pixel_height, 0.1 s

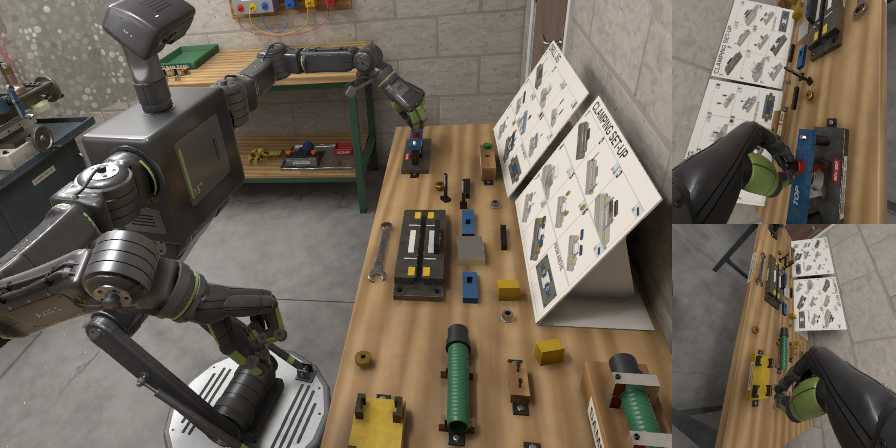R -150 502 464, 27 91 -30, 68 4 73, 0, tips 14 37 123, 19 48 125, 6 44 68, -10 41 60, -22 40 55. L 152 591 1376, 31 92 24, -60 0 80, 7, tips 15 -36 124, 24 -57 125, 7 -58 125, -10 -42 56, -22 -42 51. Base. Camera 703, -6 54 84, 99 12 0

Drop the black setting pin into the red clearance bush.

R264362202500500500500t501503499i500502500m500500500r500500500l501500501 L414124113500500500493t500497499i500502499m500502499r500500500l500500500 B500500500
